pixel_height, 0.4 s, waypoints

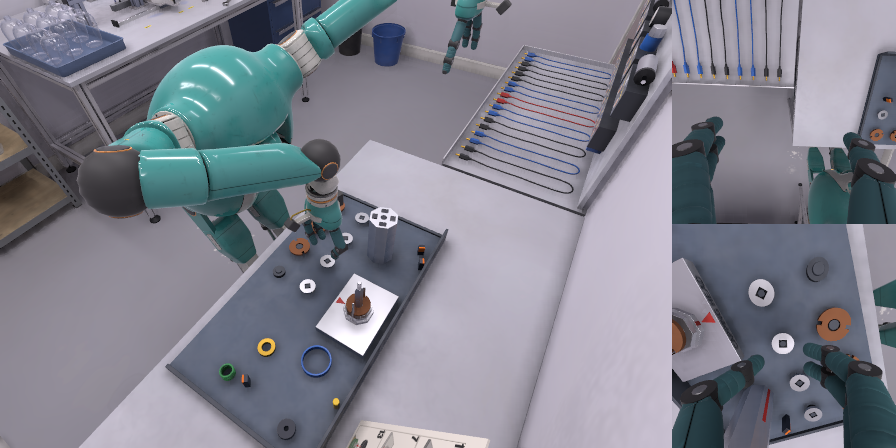R -36 649 503, 1 100 0, -62 0 78, 42, tips 0 -30 145, 12 29 147, -12 29 147. L 287 427 905, 0 100 0, -55 0 -83, 126, tips 0 75 145, 12 -74 147, -12 -74 147. Base. Camera 728, -2 76 65, 100 2 0

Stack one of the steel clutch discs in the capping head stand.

R327259026500503500501t500499500i500501500m500500501 L458053301 B500500500
